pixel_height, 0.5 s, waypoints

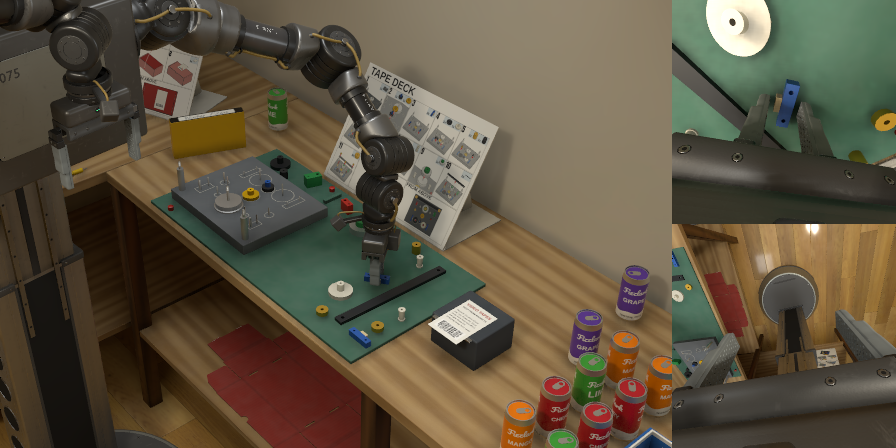R -361 801 1311, 0 100 0, -72 0 -70, 110. L 84 1304 1691, 0 100 0, 23 0 97, 33. Base. Camera 1335, 0 57 82, 100 0 0

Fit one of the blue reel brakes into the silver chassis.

R100164534 L376276024500500500467 B500500500
